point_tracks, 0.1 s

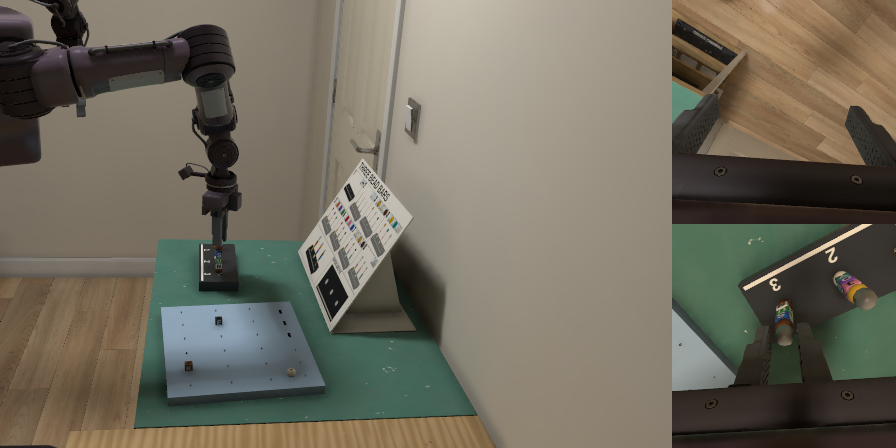R -266 33 1648, -8 93 36, 20 -34 92, 21. L -679 -301 1858, -9 93 36, -61 -33 72, 110. Base. Camera 764, 8 -93 -36
0: (219.7, 187.6, 1.605)
1: (215.3, 240.5, 1.629)
2: (221.6, 234.2, 1.667)
10: (69.5, 59.1, 1.816)
11: (63.1, 100.9, 1.905)
12: (80.6, 111.7, 1.812)
base: (0.000, 0.000, 0.000)

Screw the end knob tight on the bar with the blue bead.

0: (219.8, 187.6, 1.605)
1: (216.1, 239.8, 1.633)
2: (221.0, 234.8, 1.663)
10: (69.5, 59.1, 1.816)
11: (63.2, 100.8, 1.905)
12: (80.7, 111.7, 1.812)
